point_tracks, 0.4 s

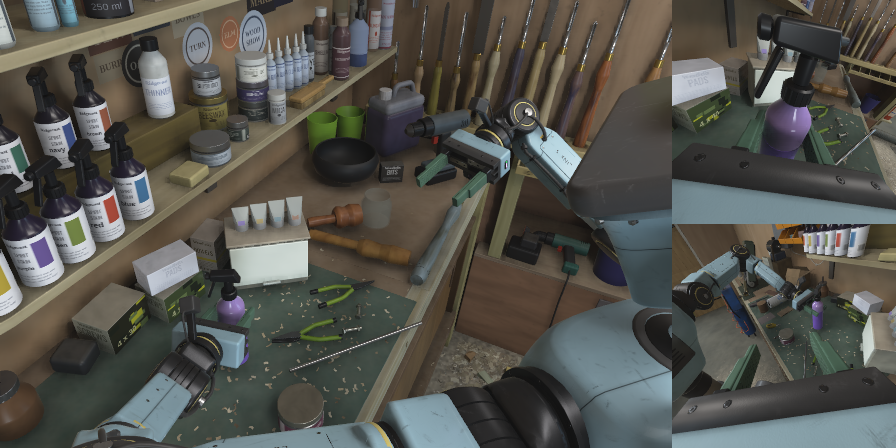R 181 -62 854, -72 62 -30, -65 -46 61, 70. L -182 156 878, 19 -32 93, 98 17 -14, 47. Camera 780, 3 -81 -58
0: (482.8, 147.5, 0.891)
1: (460.2, 198.5, 0.827)
2: (419.7, 177.1, 0.882)
10: (203.5, 348.4, 0.767)
11: (251.1, 314.3, 0.873)
12: (215.3, 307.0, 0.883)

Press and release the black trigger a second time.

0: (483.1, 147.5, 0.891)
1: (460.5, 198.5, 0.827)
2: (420.0, 177.0, 0.881)
10: (204.8, 350.3, 0.770)
11: (248.9, 315.5, 0.877)
12: (218.4, 309.4, 0.885)
